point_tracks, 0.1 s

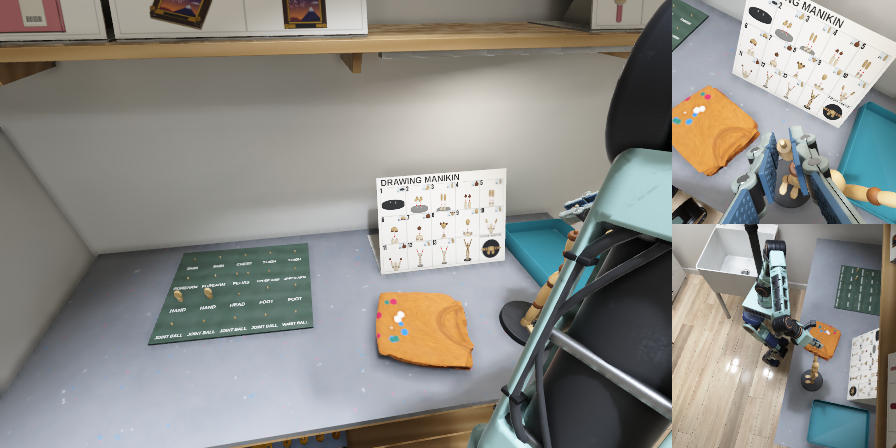R 433 -24 529, -23 29 93, 64 -67 37, 15. Base. Head 3 39. Camera 1493, 0 -78 -63
0: (659.9, 180.9, 0.418)
1: (572.9, 216.0, 0.523)
2: (579.7, 203.1, 0.536)
base: (0.000, 0.000, 0.000)
head: (0.050, 0.680)

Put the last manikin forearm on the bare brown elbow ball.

0: (662.8, 185.1, 0.421)
1: (577.7, 216.4, 0.529)
2: (581.4, 209.0, 0.536)
head: (0.052, 0.680)
